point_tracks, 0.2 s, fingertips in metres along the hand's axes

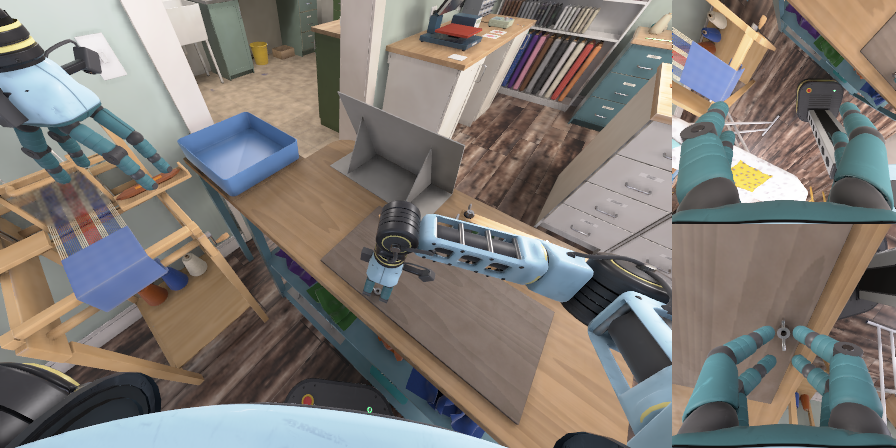R 102 143 551, 0 62 78, -40 72 -57, 18, tips 19 -17 131, 19 17 131, -19 17 131, -19 -17 131. L -324 -78 336, 0 62 78, 99 8 -7, 112, tips 19 66 131, 19 -66 131, -19 -66 131, -19 66 131. Base. Camera 578, 0 -62 -78
0: (386.8, 257.9, 0.457)
1: (380.3, 276.6, 0.561)
2: (375.7, 290.5, 0.540)
3 thumb: (0.019, -0.017, 0.131)
4 index: (0.019, 0.017, 0.131)
5 middle: (-0.019, 0.017, 0.131)
6 ring: (-0.019, -0.017, 0.131)
10: (23.7, 76.5, 0.242)
11: (153.6, 172.1, 0.332)
12: (68.9, 166.0, 0.341)
13 thumb: (0.019, 0.066, 0.131)
14 index: (0.019, -0.066, 0.131)
15 middle: (-0.019, -0.066, 0.131)
16 ring: (-0.019, 0.066, 0.131)
base: (0.000, 0.000, 0.000)

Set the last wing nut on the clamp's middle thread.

0: (386.7, 262.2, 0.468)
1: (380.3, 279.6, 0.573)
2: (375.7, 293.5, 0.551)
10: (23.5, 76.5, 0.242)
11: (153.7, 172.2, 0.332)
12: (68.8, 166.0, 0.340)
